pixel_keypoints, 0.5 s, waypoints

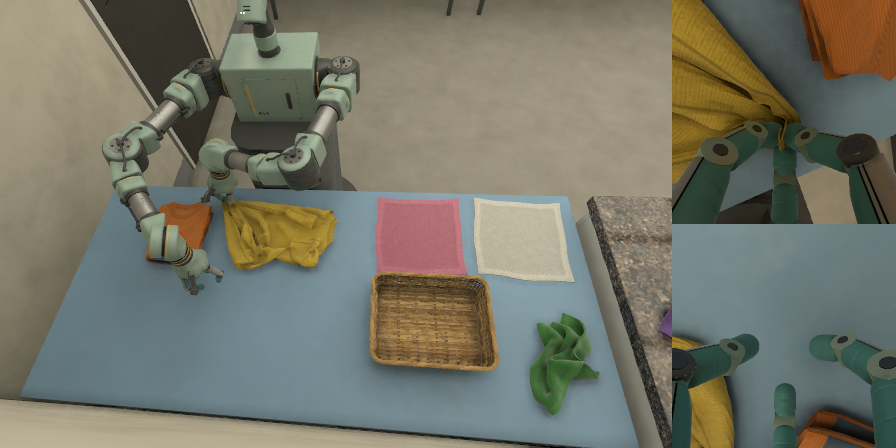R -379 161 1062, 14 50 85, -98 -5 19, 43, tips 0 -30 146, 25 16 147, -25 15 147. L -378 -87 1236, -14 48 87, -99 2 -16, 1, tips 0 8 146, 7 -5 148, -8 -4 146. Base. Camera 1835, -7 -49 -87

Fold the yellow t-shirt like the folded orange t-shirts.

R362542493386575490373563497t500501501i499498500m500499500 L386431500380461497400461503t500469477i462523460m537520464 B500500500
